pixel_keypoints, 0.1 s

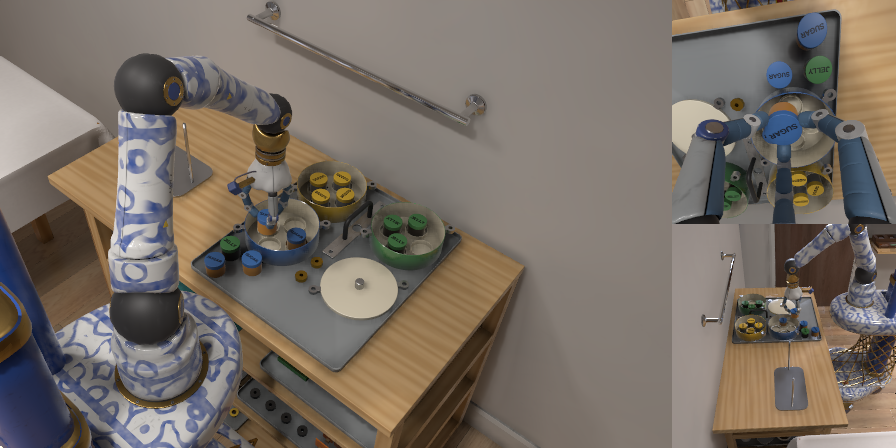R -145 -20 1392, -10 74 66, -25 -66 71, 38, tips 0 -28 146, 23 13 146, -23 13 146. Base. Camera 1121, 5 -70 -71

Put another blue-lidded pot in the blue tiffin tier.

R435414517436490520430471511t500510497i486492494m514492494 B500500500
